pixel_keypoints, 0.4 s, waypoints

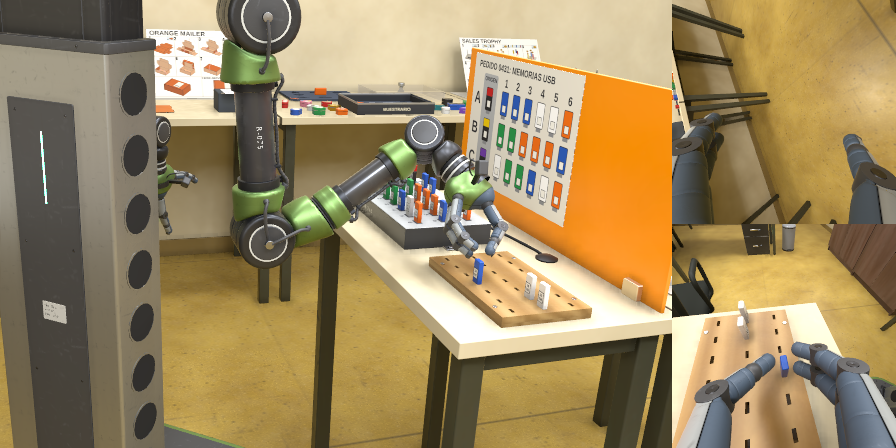R 244 38 1267, 6 84 -54, -97 -8 -23, 18, tips 0 -18 145, 12 17 146, -12 17 146. L -399 -53 1892, 24 46 86, -30 87 -39, 126, tips 0 75 145, 12 -74 147, -12 -74 147. Base. Camera 1263, 5 -95 -31

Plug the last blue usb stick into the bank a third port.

R629476506651563506628561505t500500500i500500500m500500500 L323432500 B500500500
